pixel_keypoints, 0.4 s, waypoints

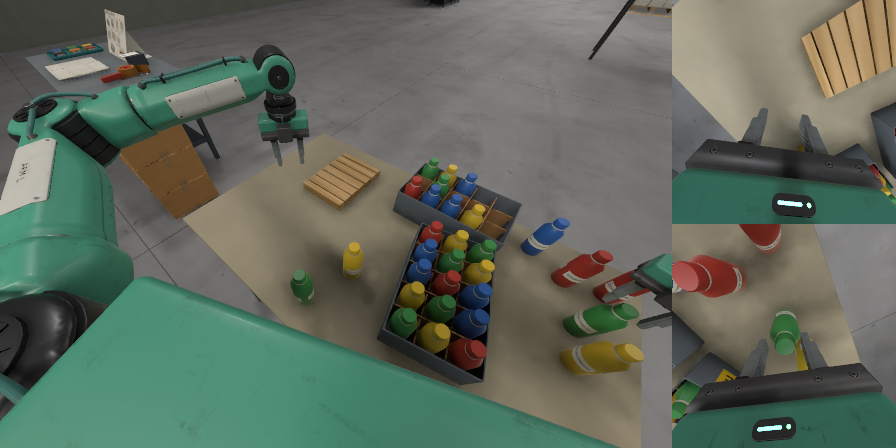R 580 169 444, 0 62 78, 50 68 -54, 48. L -123 -175 607, 0 62 78, 99 -14 11, 48. Base. Head 18 51. Camera 588, 0 -62 -78

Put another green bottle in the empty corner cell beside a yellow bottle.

R862589501781617477798635525 L446337501 B500500500 E499500
